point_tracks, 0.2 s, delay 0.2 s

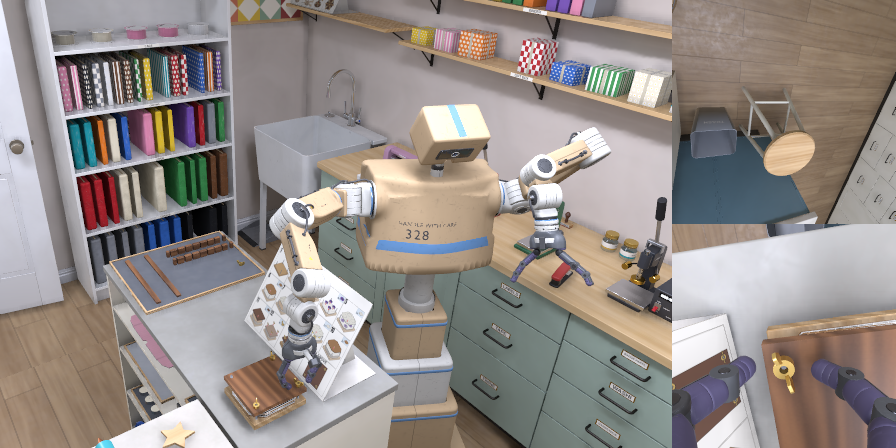R -98 413 1519, -5 88 48, -89 18 -42, 40, tips 0 -29 146, 0 28 147. L 564 162 1525, 9 99 8, 75 -1 -67, 126, tips 0 101 127, 0 -100 130. Base. Camera 2031, 5 -88 -48
0: (298.6, 344.9, 1.462)
1: (308.1, 377.1, 1.532)
2: (287.1, 383.8, 1.506)
3: (0.000, -0.029, 0.146)
4: (0.000, 0.028, 0.147)
10: (546.3, 239.4, 1.515)
11: (577.3, 286.3, 1.476)
12: (522.3, 282.9, 1.573)
13: (0.000, 0.101, 0.127)
14: (0.000, -0.100, 0.130)
base: (0.000, 0.000, 0.000)

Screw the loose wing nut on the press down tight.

0: (298.5, 344.9, 1.462)
1: (306.3, 377.6, 1.530)
2: (288.8, 383.2, 1.508)
3: (0.000, -0.024, 0.146)
4: (0.000, 0.023, 0.147)
10: (546.1, 239.3, 1.515)
11: (577.1, 286.2, 1.476)
12: (522.1, 282.8, 1.574)
13: (0.000, 0.101, 0.126)
14: (0.000, -0.102, 0.129)
